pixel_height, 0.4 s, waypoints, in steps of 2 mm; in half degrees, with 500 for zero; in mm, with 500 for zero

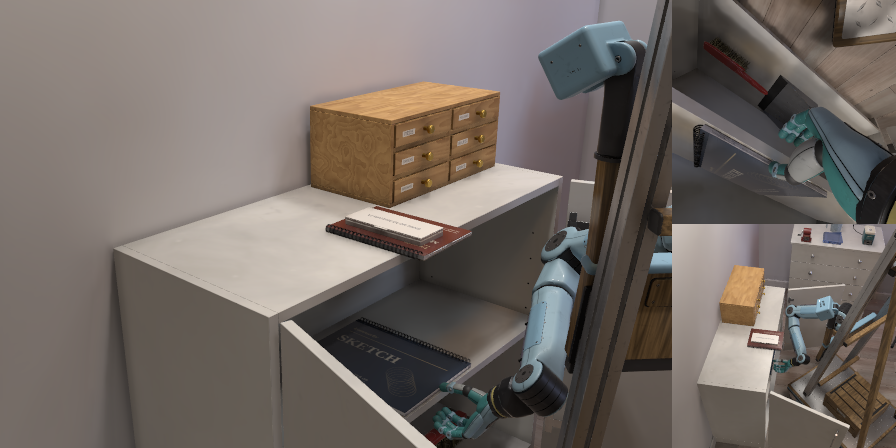R 218 840 1262, -73 5 68, 4 100 -3, 40, tips 15 20 124, 21 74 125, 4 75 125, -13 75 121, -27 77 110. Camera 1270, 0 35 94, 100 0 0

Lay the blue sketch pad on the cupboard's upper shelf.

R438397215500505500501t500499501i500500500m500500500l500500500
